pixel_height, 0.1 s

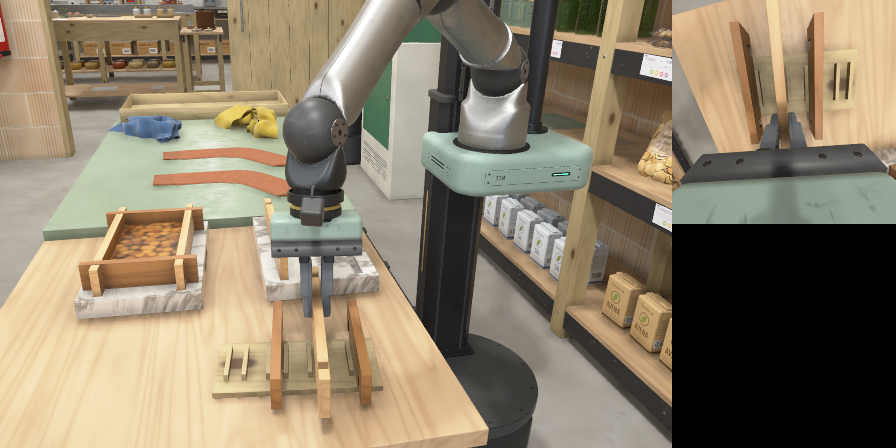R -22 380 633, 1 99 -15, -100 0 -8, 12. Camera 443, 0 39 92, 100 -1 0

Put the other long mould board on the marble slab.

R317276090500500500488
